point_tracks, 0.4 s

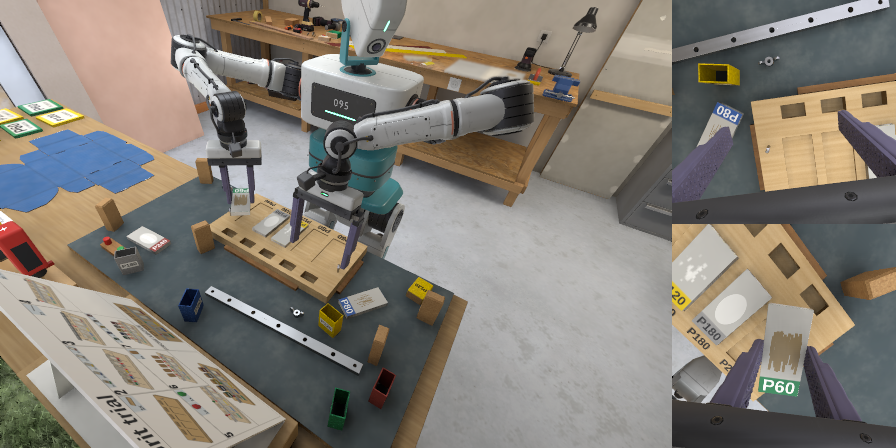R -267 -73 898, -9 75 65, -98 5 -19, 49. L -39 58 737, -18 83 52, -85 -40 34, 128. Base. Camera 1512, 8 -75 -65
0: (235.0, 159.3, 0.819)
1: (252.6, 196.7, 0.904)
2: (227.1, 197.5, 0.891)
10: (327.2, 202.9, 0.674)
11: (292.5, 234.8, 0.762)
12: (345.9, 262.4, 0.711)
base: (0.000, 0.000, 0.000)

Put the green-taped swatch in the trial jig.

0: (272.8, 176.8, 0.795)
1: (285.1, 216.0, 0.871)
2: (264.2, 212.3, 0.875)
10: (344.0, 234.1, 0.583)
11: (307.9, 261.7, 0.685)
12: (369.1, 294.8, 0.632)
